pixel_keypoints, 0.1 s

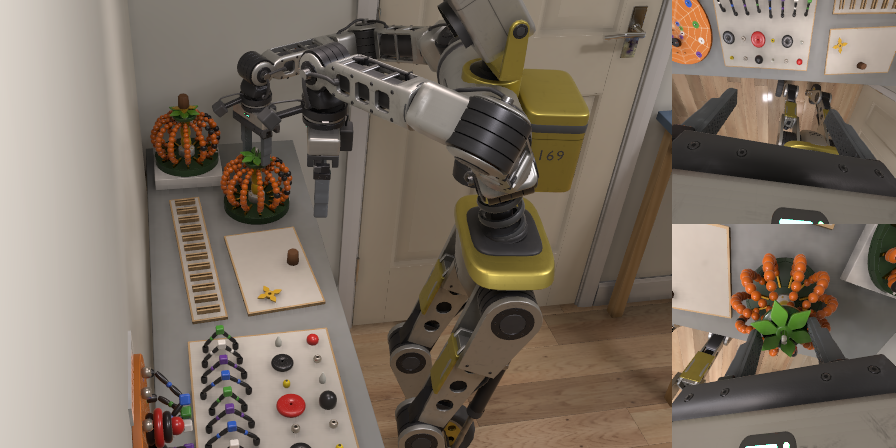R -179 -158 1901, -5 80 60, -66 -48 59, 57. L -25 -58 1336, -5 80 60, -2 -60 80, 110. Base. Camera 1160, 5 -80 -60

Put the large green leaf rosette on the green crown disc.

R420324500432407498408381502 B500500500
